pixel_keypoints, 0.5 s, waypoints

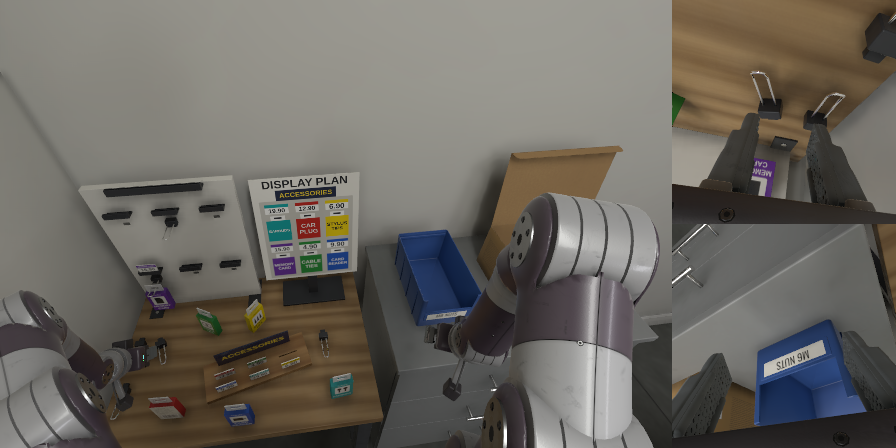R 253 257 720, 12 34 93, -96 -18 20, 94. L -507 341 869, -10 22 97, -98 15 -14, 41. Base. Camera 1654, 0 -73 -68

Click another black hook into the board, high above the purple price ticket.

R628674500642685500588665500 L274723507282709502307699509 B500500500
